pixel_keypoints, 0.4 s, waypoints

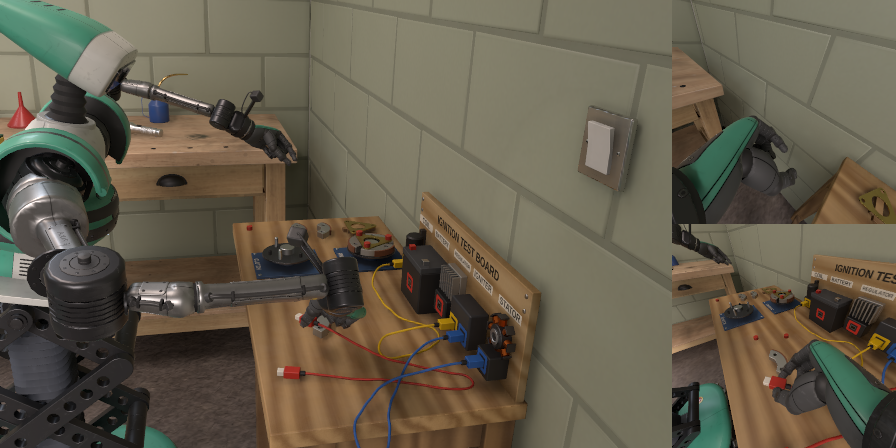R -41 159 1062, -52 59 61, 58 -28 77, 4, tips 15 33 124, 16 61 125, 7 44 65, -10 41 58, -21 40 53. L -125 -179 1721, 65 76 6, -31 33 -89, 15, tips 14 -26 124, 15 -68 125, 7 -43 74, -10 -41 66, -22 -39 60. Base. Camera 598, 3 -93 -36

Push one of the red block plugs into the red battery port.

R511563518485614541494611531t504529488i505472487m500501498r499501499l500501498 L425352500450405498457399502t499500500i500500500m500500500r500500500l500500500 B500500500
